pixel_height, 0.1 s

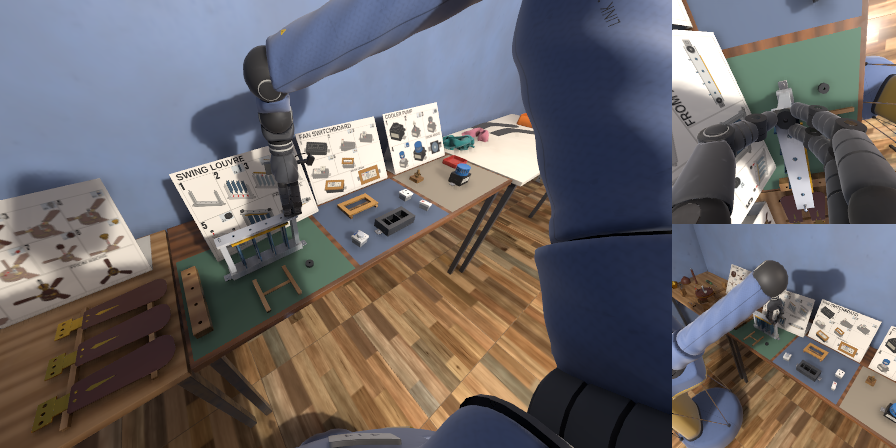R -140 416 551, -1 100 0, 33 0 -94, 15, tips 0 -20 176, 15 18 178, -15 17 178. Base. Camera 590, 0 66 75, 100 0 0

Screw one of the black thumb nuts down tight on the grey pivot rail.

R290206174500551499485t500510496i500492497m500493497 B500500500
